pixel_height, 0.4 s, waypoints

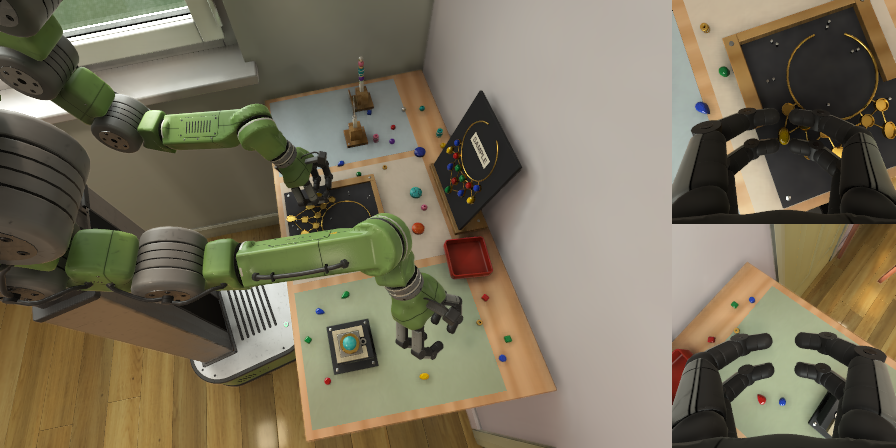R 130 689 112, 43 82 -38, -66 0 -75, 22, tips 18 -19 131, 18 19 130, -18 19 130, -18 -19 130. L -96 769 477, 45 89 -8, -19 0 -98, 8, tips 18 12 131, 18 -13 131, -18 -12 130, -18 13 131. Base. Camera 804, -8 89 45, 100 8 0

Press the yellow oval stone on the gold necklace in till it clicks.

R438334115500500500501t500500500i500500501m500500501r500500501 L325192035498492489492t500494500i500508500m500508500r500492500 B500500500
